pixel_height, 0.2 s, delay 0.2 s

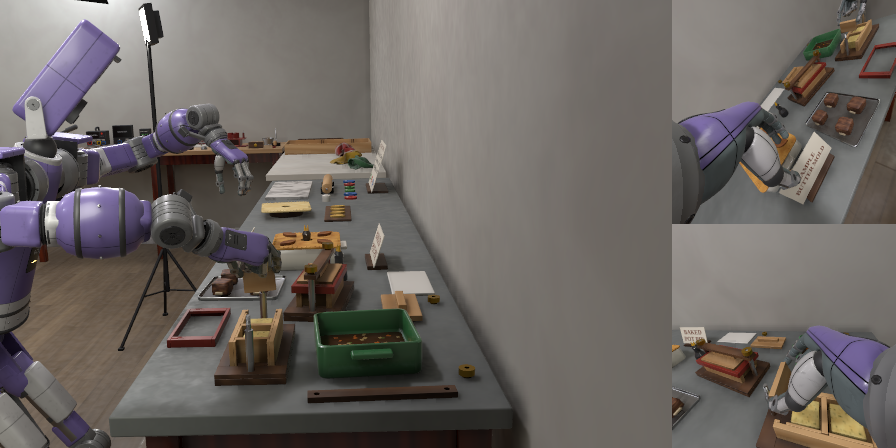R -157 341 1242, 10 74 66, 99 -10 -4, 37, tips 14 11 124, 15 81 126, 6 45 63, -10 43 56. L -288 272 1817, -1 100 -1, -85 0 52, 54, tips 15 -12 125, 24 -81 125, 7 -81 125, -10 -40 66. Base. Camera 490, -1 20 98, 100 3 0

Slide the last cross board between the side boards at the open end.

R258282123504500498485t501518498i502482497m500500500r500500500 L231189218500500500501t500501500m500500500r500500500
